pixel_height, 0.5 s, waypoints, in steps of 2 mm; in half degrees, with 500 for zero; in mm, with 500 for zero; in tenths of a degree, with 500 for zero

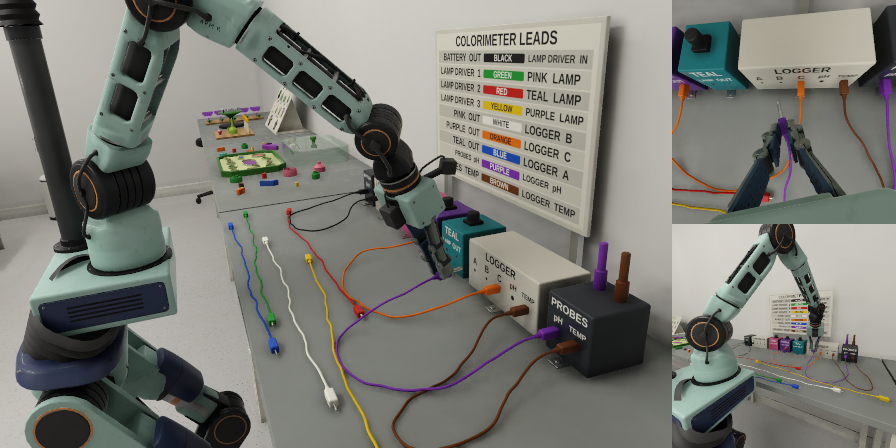R 154 389 843, 36 91 22, 52 1 -86, 13. Base. Camera 1266, -2 33 94, 100 7 0

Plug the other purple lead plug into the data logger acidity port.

R465284429499526499487
